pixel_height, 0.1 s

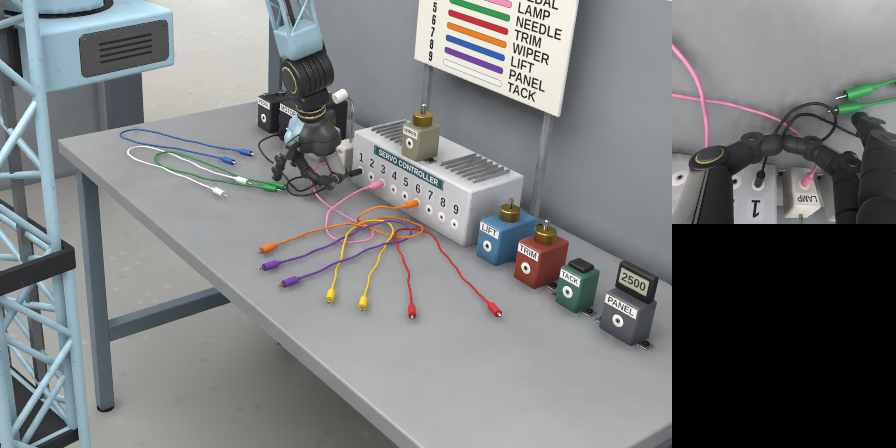R 1 834 1847, 12 96 26, -78 -7 62, 0, tips 0 -13 158, 30 96 176, 0 7 161, -30 96 176. Camera 866, 2 45 89, 100 -4 0

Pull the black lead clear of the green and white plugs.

R318181032500500500500t500503498i500508496m500494497r500508496
